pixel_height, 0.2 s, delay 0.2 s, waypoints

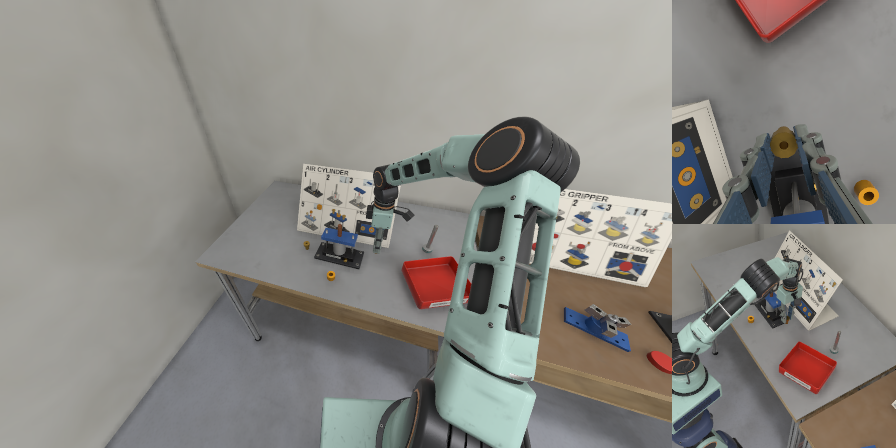R 151 602 561, 1 100 -1, -20 -1 -98, 25. Base. Camera 716, 0 67 75, 100 0 0

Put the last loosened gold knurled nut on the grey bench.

R375254056501565500496 B500500500
